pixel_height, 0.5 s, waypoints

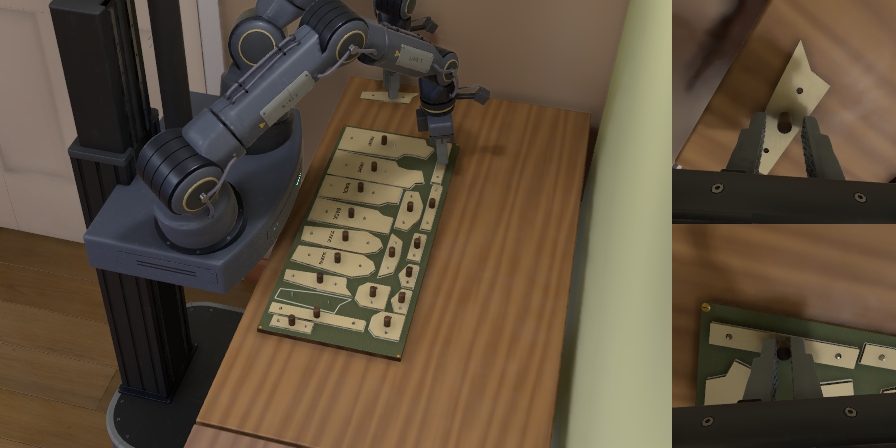R 224 1258 1548, 14 99 0, 1 0 -100, 11. L 129 1268 1795, 0 100 0, 26 0 -96, 30. Base. Camera 1294, 0 68 73, 100 0 0

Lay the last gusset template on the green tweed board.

R441155033500500500519 L390089023500500500470 B500500500
